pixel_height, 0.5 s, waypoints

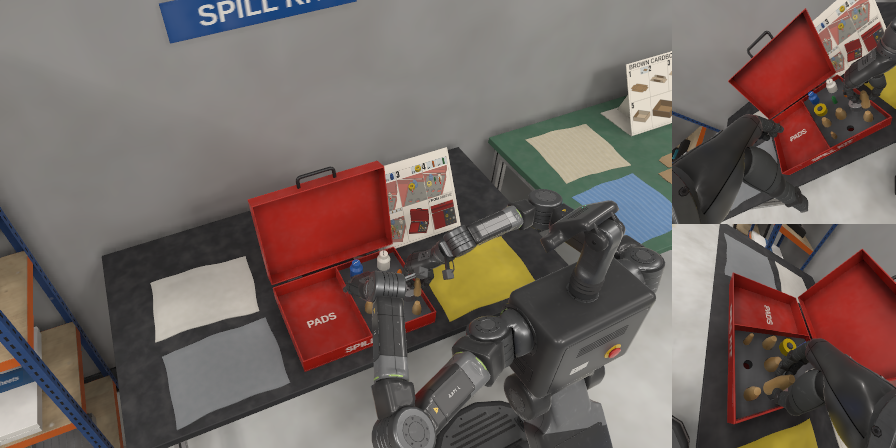R 177 1321 1030, 1 100 0, -97 1 24, 16, tips 15 30 124, 23 61 125, 6 61 126, -10 43 56, -22 42 51. L 29 1148 837, 0 100 0, 43 0 -90, 96, tips 15 12 123, 21 -106 124, 4 -106 125, -13 -107 122, -28 -104 102. Base. Camera 1484, -4 71 70, 100 5 0

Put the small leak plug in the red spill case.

R397297139500500501485t501512496i499495498m500494497r499500500l501499501 L370303337500500500500 B500500500
